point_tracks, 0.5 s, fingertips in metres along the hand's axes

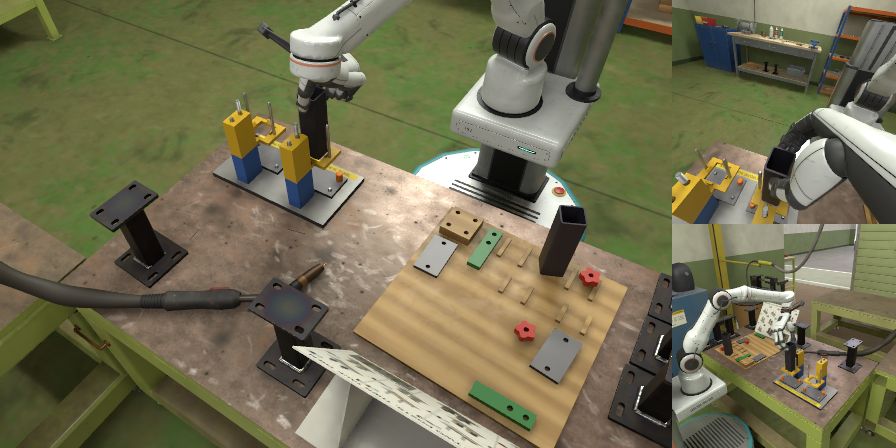R -50 -280 1180, -30 41 86, 58 -64 51, 44, tips 21 34 176, 33 99 178, 9 100 177, -15 61 79, -31 59 72. Base. Camera 981, -5 -65 -76
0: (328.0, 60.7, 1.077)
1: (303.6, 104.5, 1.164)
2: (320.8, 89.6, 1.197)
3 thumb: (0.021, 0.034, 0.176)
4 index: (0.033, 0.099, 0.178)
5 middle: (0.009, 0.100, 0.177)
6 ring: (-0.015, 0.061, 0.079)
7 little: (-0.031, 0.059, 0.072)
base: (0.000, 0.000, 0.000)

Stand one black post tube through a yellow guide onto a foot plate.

0: (328.7, 64.0, 1.082)
1: (306.4, 105.6, 1.173)
2: (319.4, 94.2, 1.198)
3 thumb: (0.025, 0.068, 0.166)
4 index: (0.032, 0.081, 0.173)
5 middle: (0.008, 0.086, 0.172)
7 little: (-0.030, 0.059, 0.072)
